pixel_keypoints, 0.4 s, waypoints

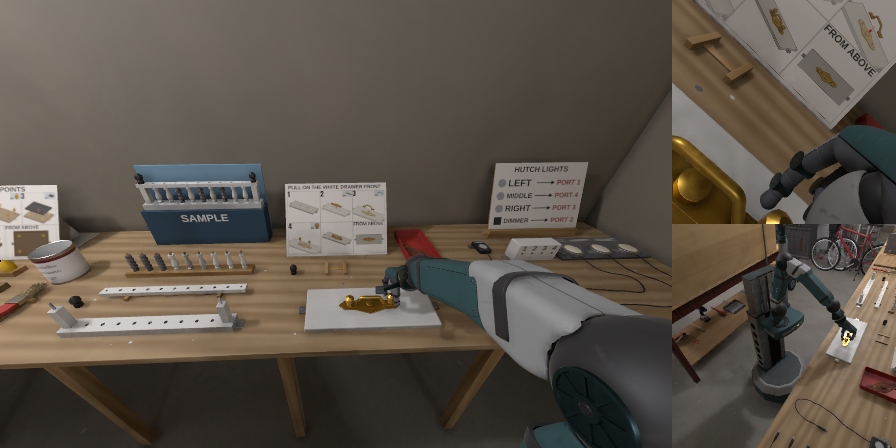R 168 222 690, 0 86 52, -2 -52 86, 14, tips 4 25 125, 27 65 126, 7 45 69. Base. Head 12 31. Camera 1451, 0 -86 -52

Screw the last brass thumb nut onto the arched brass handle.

R559562500554610509553602491t505515499i498484497m500500500 B500500500 E500501
